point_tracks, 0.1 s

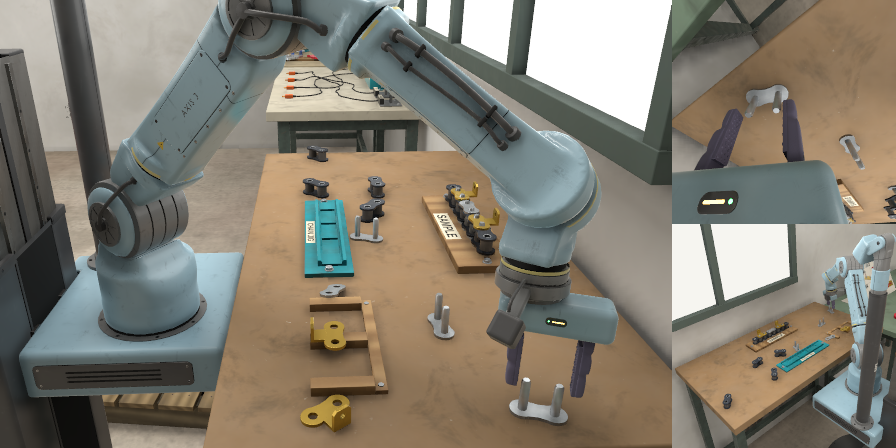R 185 150 592, -4 96 28, -95 -12 28, 50. Camera 422, 0 -92 -40
0: (534.3, 259.4, 0.558)
1: (554.4, 377.7, 0.582)
2: (482.7, 364.3, 0.601)

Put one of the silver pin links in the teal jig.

0: (534.8, 270.9, 0.562)
1: (551.8, 387.4, 0.587)
2: (486.7, 375.0, 0.604)
